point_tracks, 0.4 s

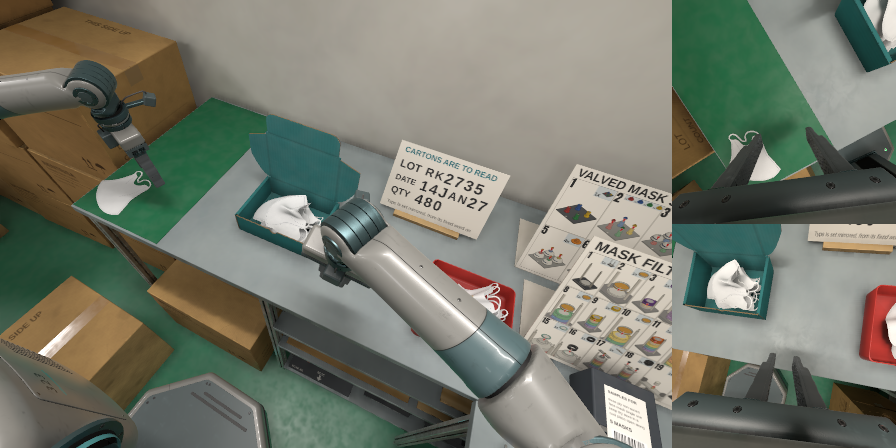R -5 108 657, -11 38 92, 90 43 -7, 31. L -495 -139 850, -4 53 85, 67 64 -37, 79. Base. Camera 750, 7 -60 -80
0: (339.9, 259.2, 0.547)
1: (321.6, 269.6, 0.659)
2: (343.7, 280.6, 0.655)
10: (126.7, 137.0, 0.748)
11: (158.4, 182.1, 0.832)
12: (141.3, 160.5, 0.868)
base: (0.000, 0.000, 0.000)

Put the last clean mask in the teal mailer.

10: (84.9, 130.0, 0.760)
11: (124.4, 173.6, 0.846)
12: (96.6, 159.4, 0.869)
